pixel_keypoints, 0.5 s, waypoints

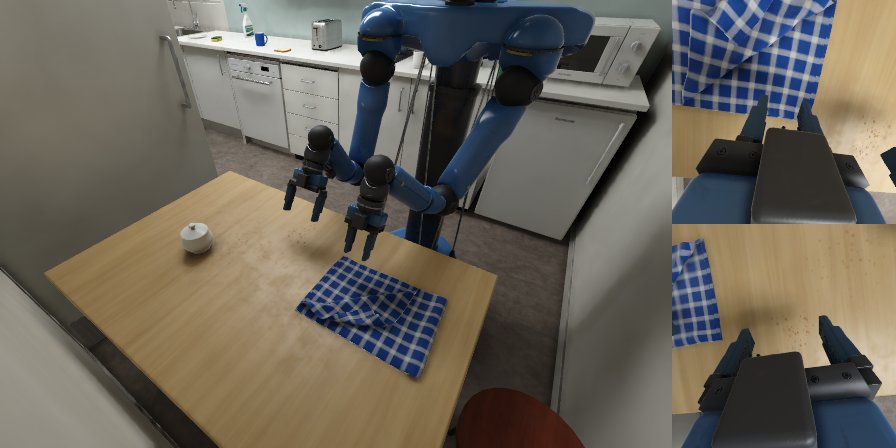R -105 -36 928, -28 94 20, -84 -34 42, 94. L 56 74 821, -22 91 35, -84 -36 42, 44. Camera 1402, -1 -77 -64

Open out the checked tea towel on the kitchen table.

R475423500 L526487536508539542527552543
